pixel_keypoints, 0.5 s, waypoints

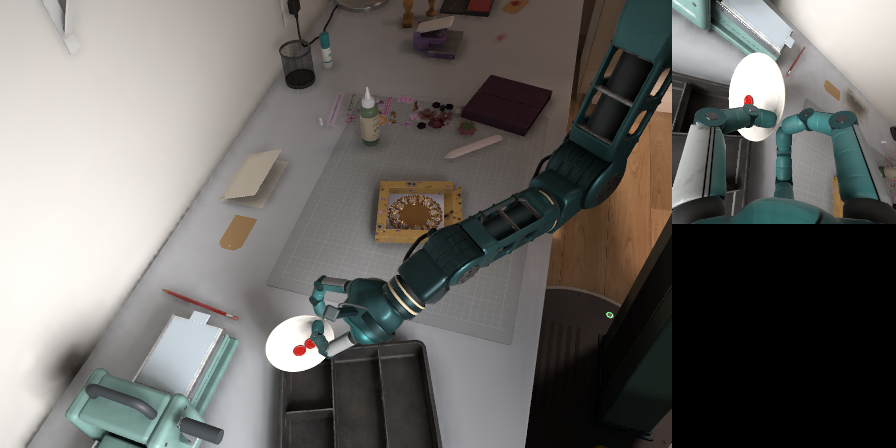R -28 142 847, -71 18 69, 28 -82 50, 5, tips 0 -18 138, 6 3 134, -7 4 134. Camera 1596, -11 -65 -75

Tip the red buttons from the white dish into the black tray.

R546654492482654493485635487t500517488i483490484m512493487
